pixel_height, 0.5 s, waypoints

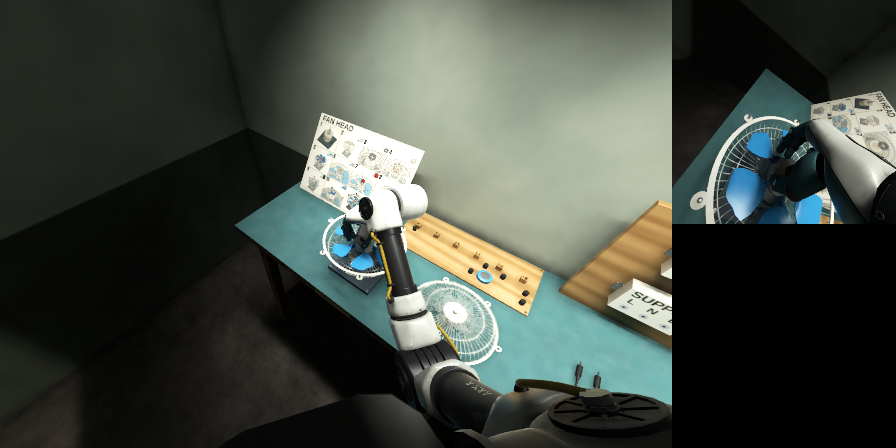R 58 569 484, 1 100 0, -69 0 72, 30, tips 16 24 124, 24 69 125, 6 69 125, -10 40 66, -21 39 59. Base. Head -15 46. Camera 708, 0 72 69, 100 0 0

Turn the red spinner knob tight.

R371230138499500500499t500501500i500500500m500500500r500501499l500500500 B500500500 E500500
